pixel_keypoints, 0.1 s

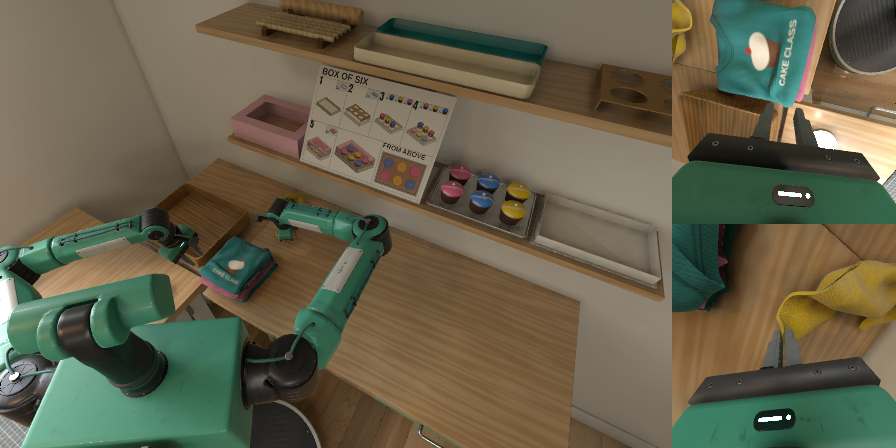R -188 48 1328, 1 44 90, -11 -89 44, 5. L -468 111 1109, 18 53 83, -47 79 -40, 30. Base. Camera 1091, 0 -66 -75

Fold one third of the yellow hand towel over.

R449500494453525494453512497 L338522500354558500364539500 B500500500
